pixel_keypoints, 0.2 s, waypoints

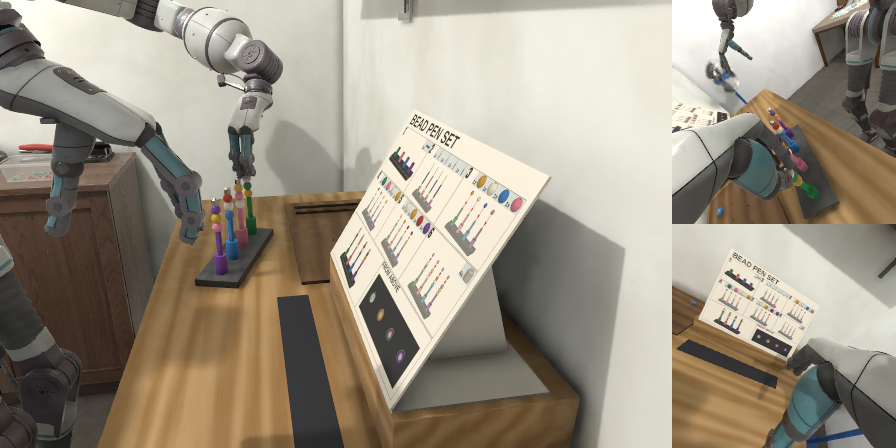R -225 -3 535, 0 93 36, 100 0 -1, 119, tips 21 -14 152, 30 130 154, 6 130 155. L -204 -129 1163, 2 93 37, 9 -37 93, 0, tips 22 -50 152, 34 -71 155, 9 -67 153. Base. Camera 482, -1 -93 -37

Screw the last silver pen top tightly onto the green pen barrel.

R270324500224495500353495500t500500500i500500500 L408337498415413500408418497t501490497i499505498m500502499 B500500500
